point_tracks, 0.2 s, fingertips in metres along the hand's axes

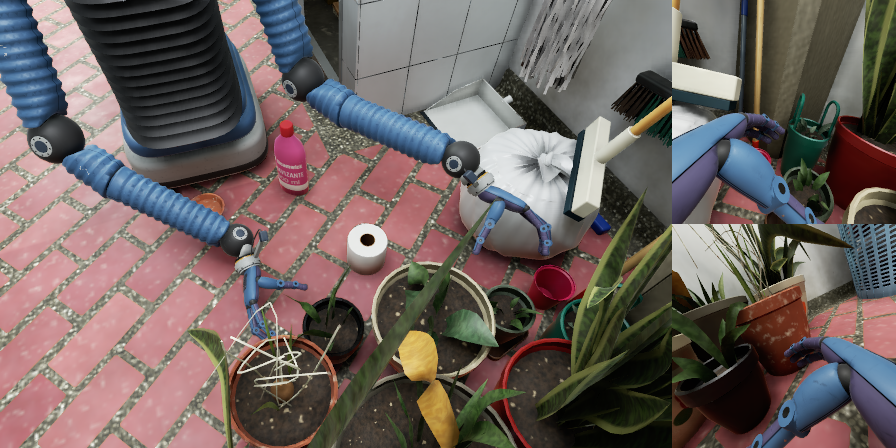R -109 217 1063, 85 52 9, -38 72 -58, 116, tips 15 -33 135, 23 117 138, 6 117 139, -11 118 134. L 388 60 961, 1 100 -5, -99 2 12, 116, tips 15 31 137, 23 -114 140, 6 -115 140, -10 -116 135. Camera 1080, 0 -56 -83
0: (248.7, 286.2, 1.053)
1: (302.6, 288.8, 1.103)
2: (278.1, 335.1, 1.024)
3 thumb: (0.015, -0.033, 0.135)
4 index: (0.023, 0.117, 0.138)
5 middle: (0.006, 0.117, 0.139)
6 ring: (-0.011, 0.118, 0.134)
10: (507.3, 196.4, 0.967)
11: (477.4, 250.3, 0.969)
12: (541.1, 249.7, 0.953)
13 thumb: (0.015, 0.031, 0.137)
14 index: (0.023, -0.114, 0.140)
15 middle: (0.006, -0.115, 0.140)
16 ring: (-0.010, -0.116, 0.135)

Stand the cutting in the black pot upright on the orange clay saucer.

0: (251.7, 286.8, 1.054)
1: (305.4, 290.2, 1.103)
2: (280.2, 336.2, 1.024)
10: (507.3, 196.4, 0.968)
11: (477.4, 250.4, 0.970)
12: (541.0, 249.8, 0.953)
13 thumb: (0.015, 0.030, 0.136)
